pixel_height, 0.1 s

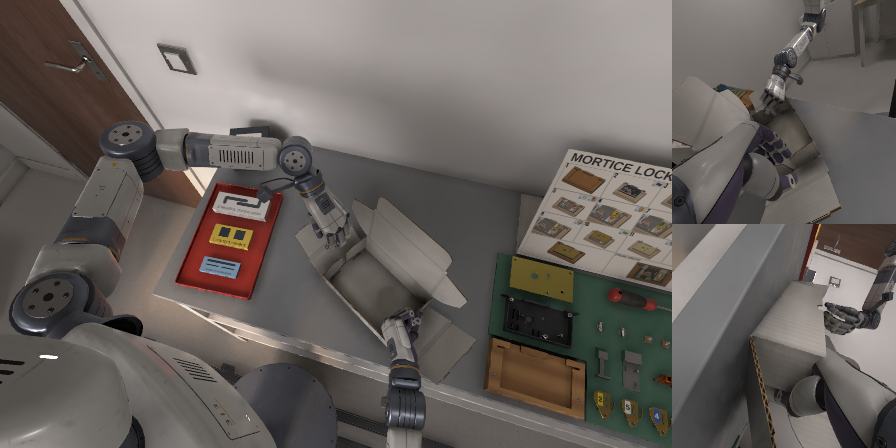R 154 890 192, 66 36 67, -69 -6 72, 0, tips 14 39 124, 17 50 125, 6 45 63, -10 43 56, -22 42 51. L -58 815 355, -5 99 -11, -68 5 73, 22, tips 15 -28 125, 21 -65 126, 4 -65 125, -12 -66 122, -27 -68 109. Base. Camera 946, -3 90 44, 100 4 0

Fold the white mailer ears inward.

R414314046502500496500t505534483i507465479m500500500r500500500l500500500 L313216148505496485506t500503500i500497500m500497500r500497500l500497500 B500500500
